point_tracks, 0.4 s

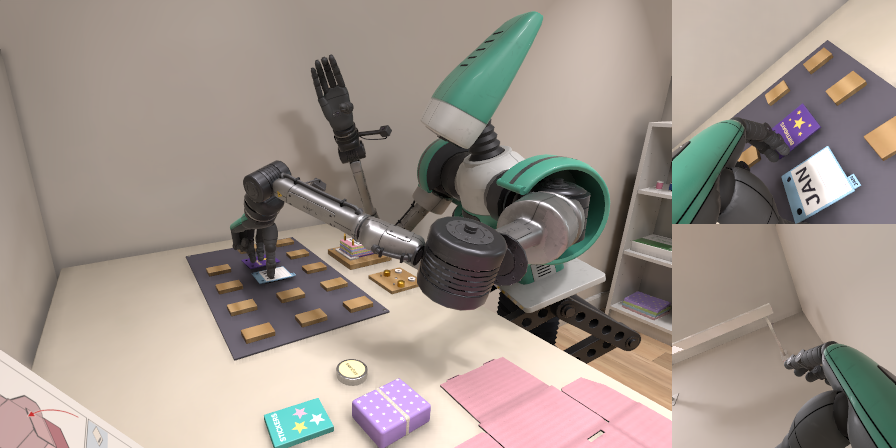R 0 -317 887, -15 -9 -98, -26 -96 13, 96, tips 15 -12 123, 21 106 124, 4 106 125, -13 107 122, -28 104 102. L -149 81 805, 0 95 33, 48 29 -83, 71, tips 16 -3 124, 23 -89 125, 7 -90 125, -10 -40 65, -21 -39 59. Base. Camera 362, -1 -95 -31
0: (342.4, 103.5, 1.005)
1: (342.0, 106.3, 0.880)
2: (328.5, 59.7, 0.895)
3: (0.015, -0.012, 0.123)
4: (0.021, 0.106, 0.124)
5: (0.004, 0.106, 0.125)
6: (-0.013, 0.107, 0.122)
7: (-0.028, 0.104, 0.102)
10: (258.5, 206.4, 0.766)
11: (269.8, 271.1, 0.767)
12: (255.3, 254.6, 0.843)
13: (0.016, -0.003, 0.124)
14: (0.023, -0.089, 0.125)
15: (0.007, -0.090, 0.125)
16: (-0.010, -0.040, 0.065)
17: (-0.021, -0.039, 0.059)
base: (0.000, 0.000, 0.000)

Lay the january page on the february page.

0: (342.4, 103.5, 1.005)
1: (342.0, 106.3, 0.880)
2: (328.5, 59.6, 0.895)
10: (259.2, 208.4, 0.767)
11: (270.1, 272.9, 0.768)
12: (255.6, 256.3, 0.844)
15: (0.006, -0.090, 0.125)
16: (-0.010, -0.040, 0.066)
17: (-0.021, -0.039, 0.058)
